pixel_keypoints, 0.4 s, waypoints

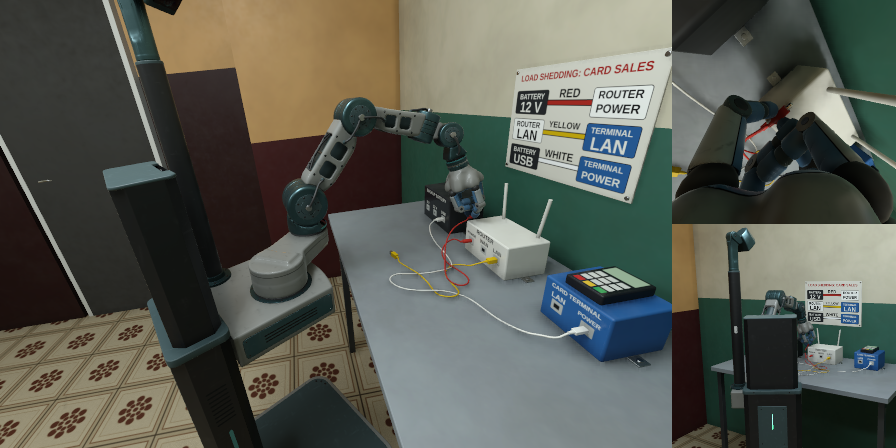R 432 -29 936, 41 88 24, 21 17 -96, 5, tips 0 -24 158, -22 0 96, 0 0 150, 16 0 128. Base. Camera 497, -10 -92 -39

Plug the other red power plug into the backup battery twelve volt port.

R622439501635489497638490507t500505498i499500501m500495497r503500497 B500500500
